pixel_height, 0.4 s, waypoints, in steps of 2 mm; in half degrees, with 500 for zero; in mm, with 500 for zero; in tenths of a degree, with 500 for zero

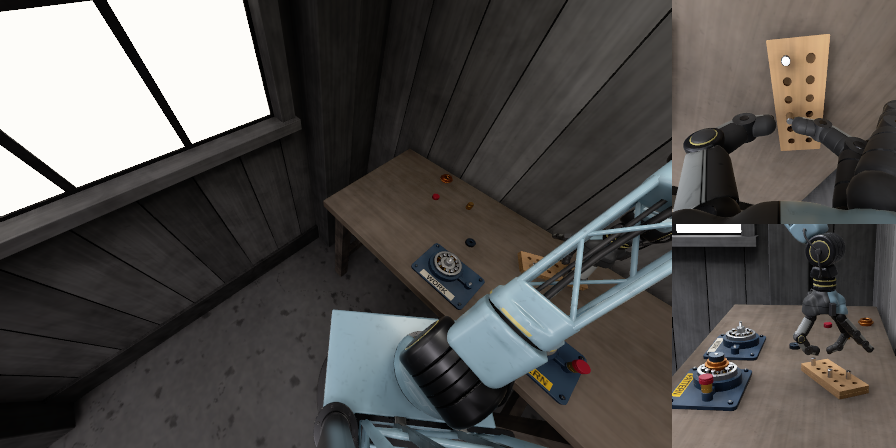R 823 745 346, -1 100 0, 47 1 88, 19, tips 0 -22 158, 30 125 157, 0 20 160, -30 123 158. Base. Camera 1689, 0 81 58, 100 0 0

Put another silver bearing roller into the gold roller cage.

R566269460500498499501t500500500i500500500m500500500r500503498 B500500500
